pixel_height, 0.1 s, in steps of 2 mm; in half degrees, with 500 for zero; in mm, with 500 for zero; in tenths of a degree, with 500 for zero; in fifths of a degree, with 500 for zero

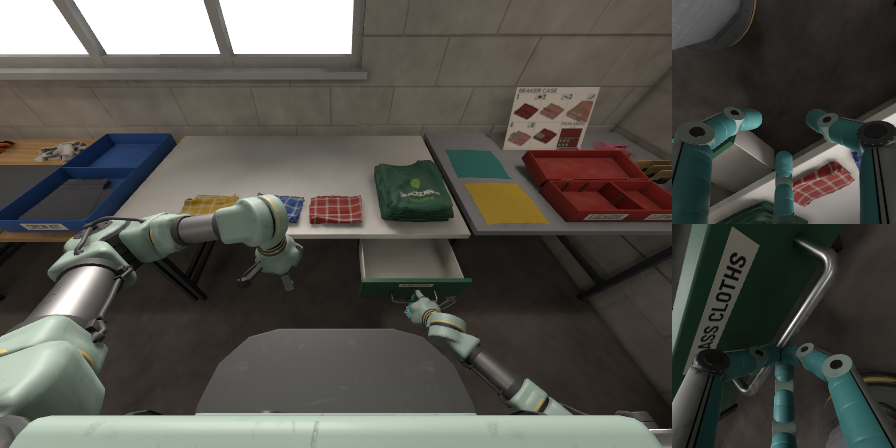R 272 778 305, 0 80 60, 1 60 -80, 0, tips 0 -13 143, 6 3 146, -4 3 146. L -130 517 290, -1 99 14, -99 -2 13, 48, tips 0 32 146, 28 -16 146, -28 -16 147. Base. Head 0 49. Camera 1503, 0 75 66, 100 0 0

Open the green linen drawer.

R413306361499500500535t500523486i467481468m533480466 L285270493500500500499t500501500i500500500m500500500 B500500500
